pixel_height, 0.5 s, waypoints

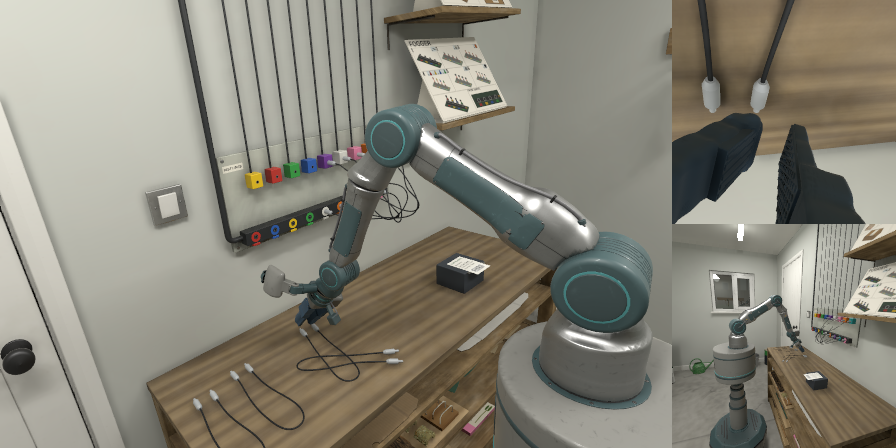R -156 647 993, -50 77 40, -83 -29 -47, 17. Base. Camera 716, -3 35 94, 100 9 0

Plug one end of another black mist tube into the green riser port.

R301330017520507510500 B500500500
